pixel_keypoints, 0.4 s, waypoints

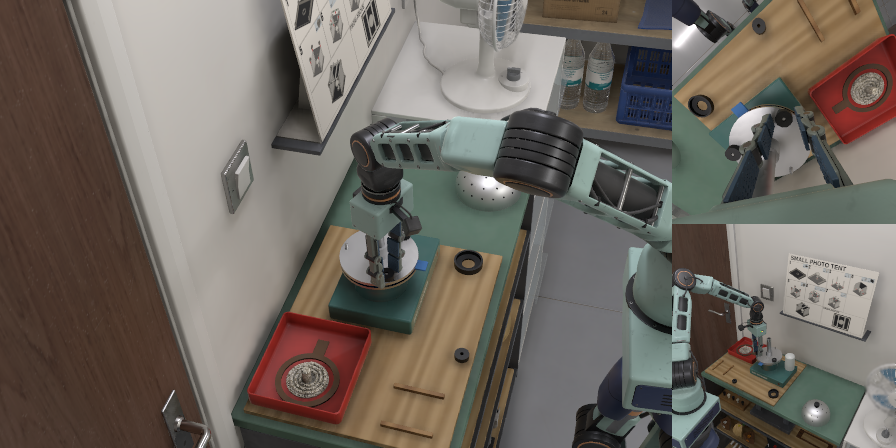R 88 78 1602, 8 71 70, -65 57 -51, 36. Base. Camera 2188, -8 -71 -70

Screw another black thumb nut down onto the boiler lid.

R546491500547548504551582496 B500500500
